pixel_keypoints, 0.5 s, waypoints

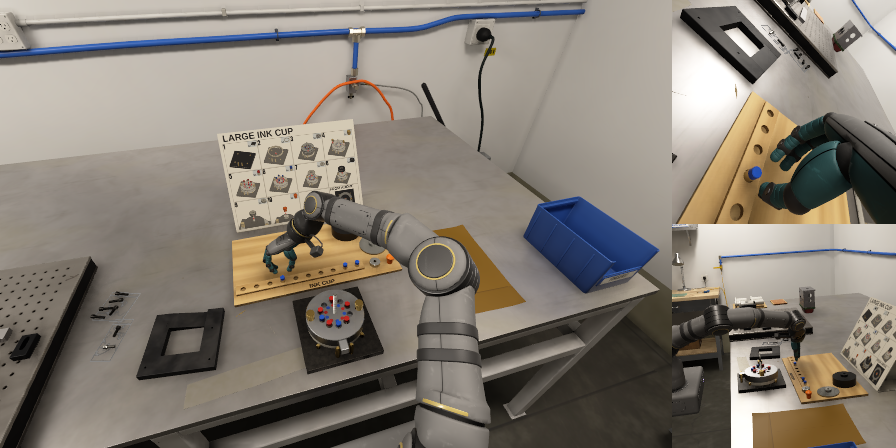R -138 113 803, 0 76 65, -100 0 -1, 22, tips 13 22 104, 20 56 105, 5 57 105. Base. Camera 661, 0 -76 -65

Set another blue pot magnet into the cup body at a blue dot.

R441525504453575504439575504t500503500i500496500m500497500 B500500500
